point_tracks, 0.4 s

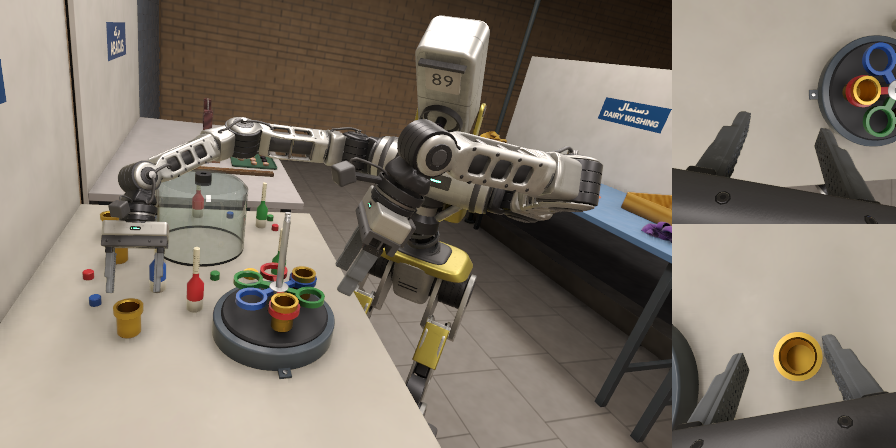R -379 117 780, 2 99 -15, -95 -3 -31, 68. L 15 71 602, -49 81 33, -3 -39 92, 60. Base. Camera 571, 16 -91 -39
0: (136.5, 222.0, 0.798)
1: (158.4, 284.9, 0.793)
2: (106.6, 285.6, 0.766)
10: (389.3, 203.8, 0.562)
11: (343.7, 258.8, 0.639)
12: (346.8, 286.8, 0.565)
base: (0.000, 0.000, 0.000)

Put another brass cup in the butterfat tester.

0: (130.3, 224.3, 0.797)
1: (152.2, 287.1, 0.789)
2: (99.8, 288.0, 0.762)
10: (389.5, 203.6, 0.563)
11: (343.9, 258.7, 0.639)
12: (347.0, 286.6, 0.565)
